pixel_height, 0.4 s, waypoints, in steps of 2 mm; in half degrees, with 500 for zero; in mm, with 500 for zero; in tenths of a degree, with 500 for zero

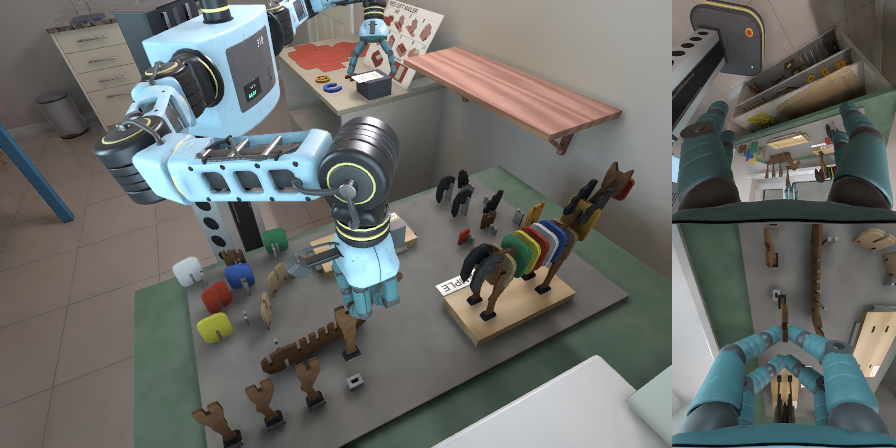R 12 400 275, 1 100 0, -40 0 92, 0, tips 19 -6 130, 19 8 131, -19 5 130, -19 -4 130. L 84 383 1094, -7 91 -42, 99 0 -16, 112, tips 19 66 131, 19 -66 131, -19 -66 131, -19 66 131. Base. Camera 1419, -5 68 73, 100 7 0

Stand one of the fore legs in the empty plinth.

R349216517500500500500t500529480i500457462m500461464r500539464 L371069518500500500500 B500500500
